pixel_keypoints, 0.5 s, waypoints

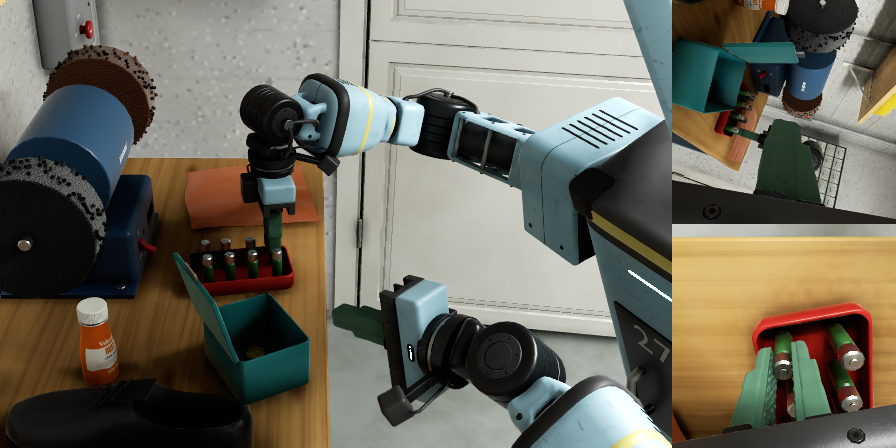R -96 26 1383, -3 87 49, 25 48 -84, 13. L 11 97 952, -72 -16 68, -14 -92 -36, 0. Camera 758, 2 -87 -50

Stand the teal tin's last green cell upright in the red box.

R436419500433512504439536495 L600679500508621499511652501
